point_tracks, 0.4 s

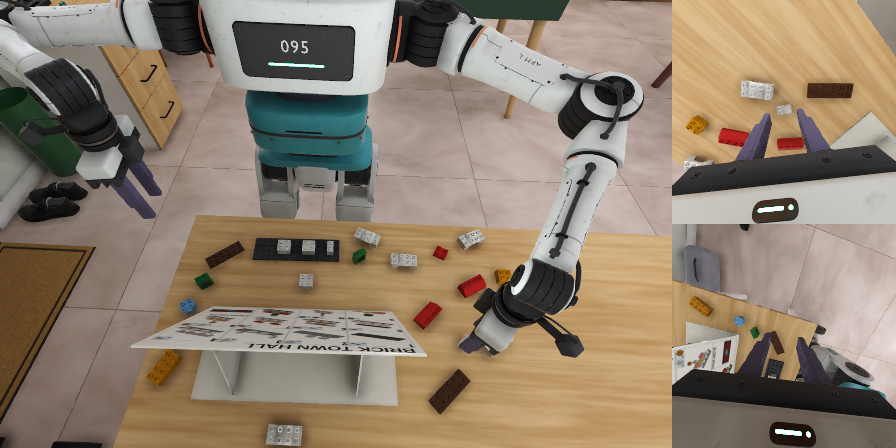R -382 -46 660, 0 56 83, -10 -83 56, 48. L 285 231 661, -1 56 83, -67 61 -42, 48. Base. Camera 741, 1 -56 -83
0: (116.8, 158.5, 0.561)
1: (145.7, 214.1, 0.641)
2: (153.2, 188.0, 0.679)
10: (498.1, 316.6, 0.561)
11: (464.8, 347.8, 0.647)
12: (481.2, 322.7, 0.675)
base: (0.000, 0.000, 0.000)

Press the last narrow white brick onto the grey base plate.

10: (489.3, 323.0, 0.591)
11: (458.6, 352.1, 0.677)
12: (474.6, 327.9, 0.705)
